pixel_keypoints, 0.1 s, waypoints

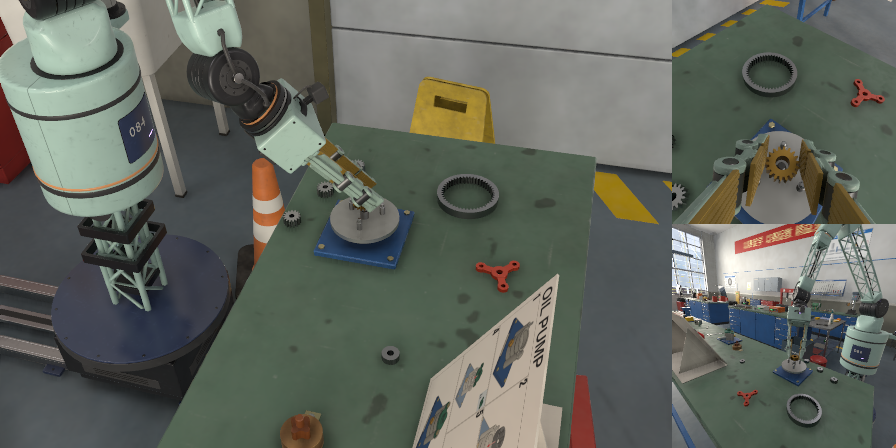R 50 -60 1343, 64 48 60, 22 64 -74, 38. Camera 952, -5 -75 -66

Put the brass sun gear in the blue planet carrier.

R483397502524440499531464505
